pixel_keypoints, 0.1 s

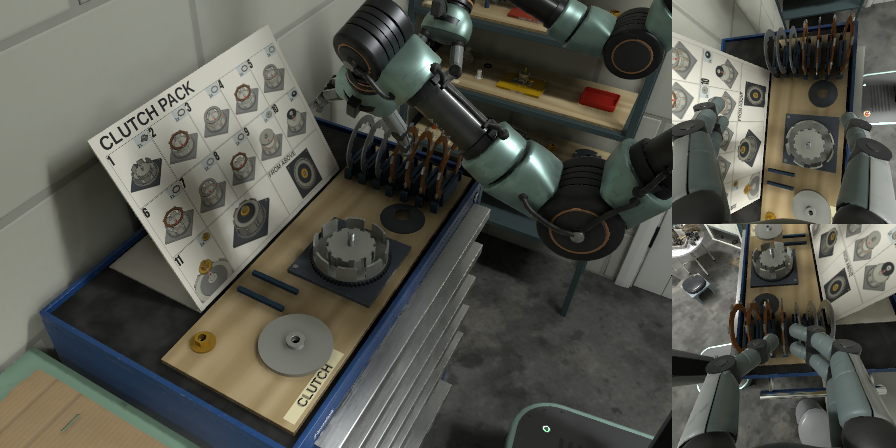R 157 -247 1145, -37 93 2, -86 -35 38, 12, tips 0 -15 145, 12 14 147, -12 14 147. L 41 -149 954, 0 27 96, 84 53 -14, 126, tips 0 73 145, 12 -72 147, -12 -72 147. Base. Camera 757, 1 -74 -67

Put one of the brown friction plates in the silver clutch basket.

R608226516593322515575314517t500500500i500500500m500500500 L532296500t500500500i500500500m500500500 B500500500
